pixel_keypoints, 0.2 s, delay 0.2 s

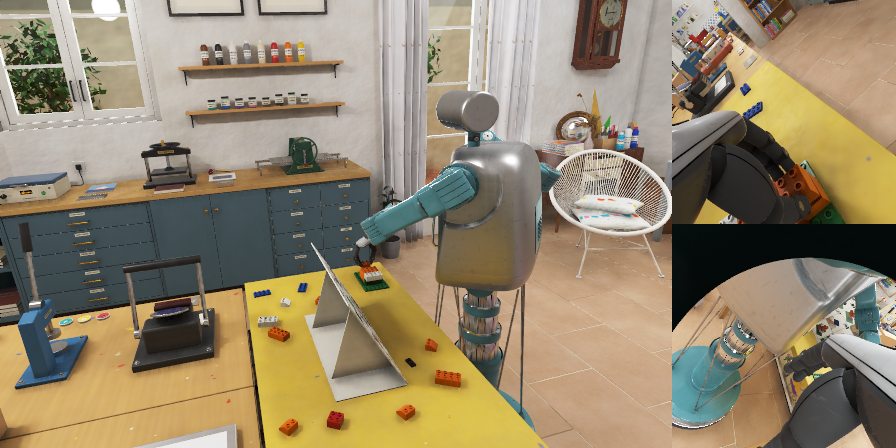R 606 -139 1741, 4 94 33, -50 31 -81, 96, tips 15 -12 123, 21 106 124, 4 106 125. L 119 154 1689, 3 94 33, 97 -11 20, 27, tips 16 -26 124, 21 -67 126, 4 -68 125. Base. Camera 756, -5 -94 -33

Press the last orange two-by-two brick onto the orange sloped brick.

Rt500500500i500500500 L528515500532555499525557501t502486497i500511497m500503499 B500500500
